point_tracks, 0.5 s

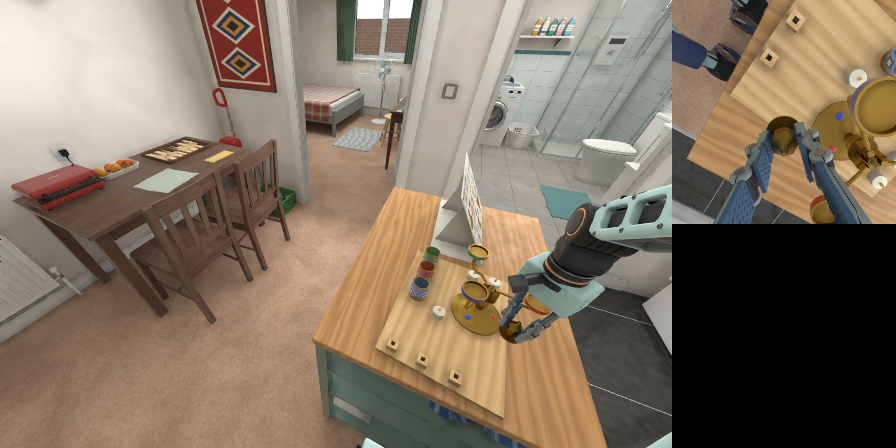R 395 225 534, 0 78 63, -39 -58 72, 28. Base. Camera 1507, 0 -78 -63
0: (544.4, 292.9, 0.458)
1: (525.4, 335.5, 0.516)
2: (505.2, 316.1, 0.551)
base: (0.000, 0.000, 0.000)

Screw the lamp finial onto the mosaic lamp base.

0: (540.1, 244.0, 0.495)
1: (518.3, 283.1, 0.565)
2: (508.4, 279.4, 0.574)
